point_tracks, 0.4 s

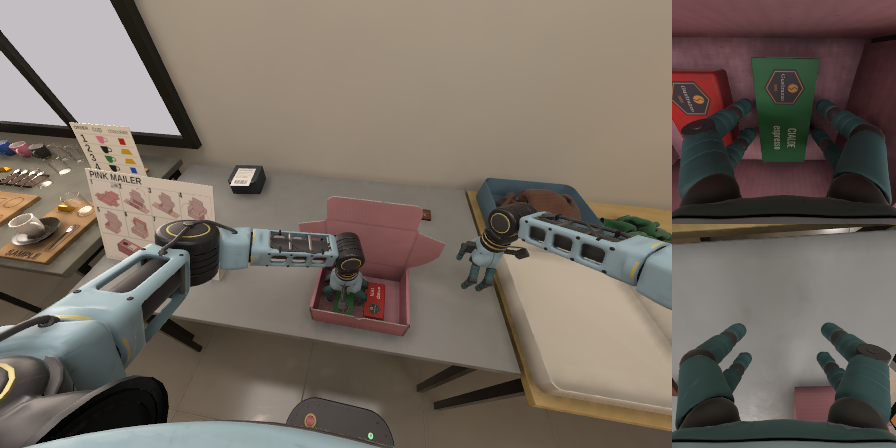R 383 136 675, 0 66 75, -19 74 -65, 78, tips 19 -47 131, 19 47 131, -19 47 131, -19 -47 131. L 28 208 692, 0 66 75, -98 -13 12, 66, tips 19 41 131, 19 -41 131, -19 -41 131, -19 41 131. Base. Camera 1481, 0 -66 -75
0: (488.6, 245.8, 0.585)
1: (465.2, 256.2, 0.707)
2: (471.1, 285.7, 0.644)
3: (0.019, -0.047, 0.131)
4: (0.019, 0.047, 0.131)
5: (-0.019, 0.047, 0.131)
6: (-0.019, -0.047, 0.131)
10: (345.7, 273.2, 0.602)
11: (330.1, 291.1, 0.697)
12: (358.8, 296.0, 0.687)
13: (0.019, 0.041, 0.131)
14: (0.019, -0.041, 0.131)
15: (-0.019, -0.041, 0.131)
16: (-0.019, 0.041, 0.131)
base: (0.000, 0.000, 0.000)

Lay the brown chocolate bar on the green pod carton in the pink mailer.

0: (488.6, 245.8, 0.585)
1: (465.2, 256.2, 0.707)
2: (471.2, 285.8, 0.643)
10: (346.1, 257.2, 0.541)
11: (329.0, 279.1, 0.636)
12: (360.6, 284.4, 0.626)
13: (0.019, 0.042, 0.131)
